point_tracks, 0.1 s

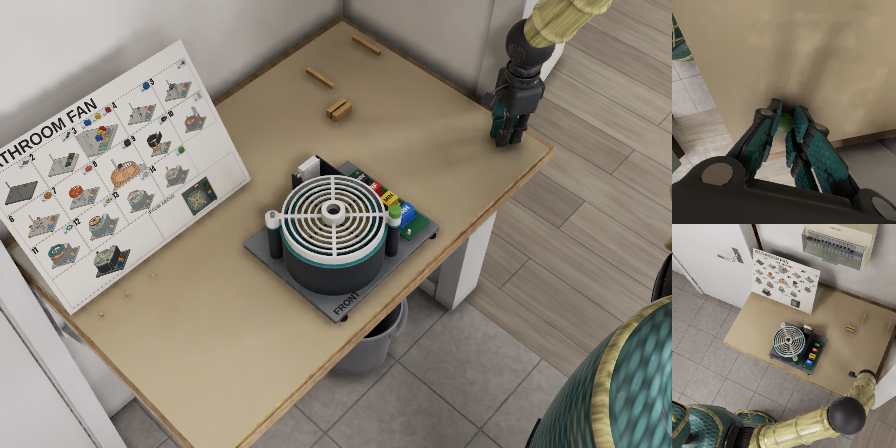R 344 -184 1535, -1 60 80, -28 -77 57, 17. Base. Camera 2008, 0 -60 -80
0: (517.1, 87.8, 1.438)
1: (509.1, 138.2, 1.524)
2: (501.7, 125.4, 1.545)
base: (0.000, 0.000, 0.000)

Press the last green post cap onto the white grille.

0: (514.6, 81.8, 1.417)
1: (504.8, 130.2, 1.508)
2: (500.8, 123.1, 1.520)
